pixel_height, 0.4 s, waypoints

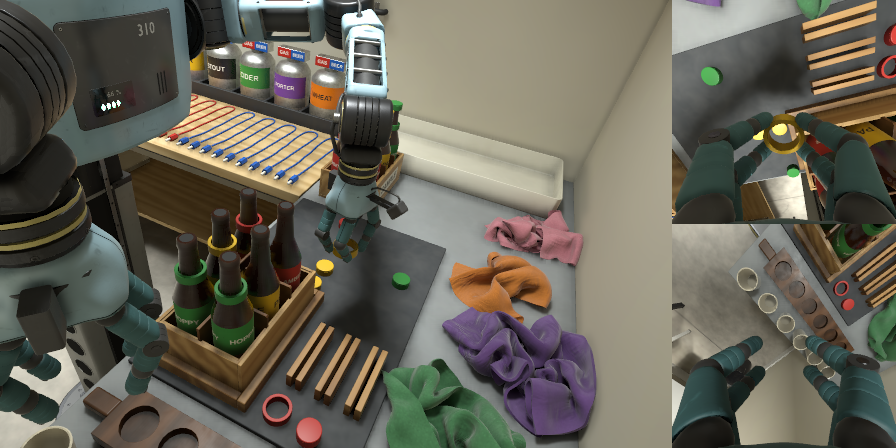R -156 298 189, 0 100 0, 90 0 43, 43, tips 19 -29 131, 19 30 131, -19 30 131, -19 -29 131. L 66 439 545, 0 100 -1, -65 0 -76, 22, tips 19 19 130, 19 -19 130, -19 -20 131, -19 21 131. Base. Camera 608, 6 59 81, 99 -11 0

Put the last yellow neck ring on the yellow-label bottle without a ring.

R089371310500500500499i500500500m500499500r500499500 L322204265501532501486t500493498i500514495m500516495r500483494 B500500500
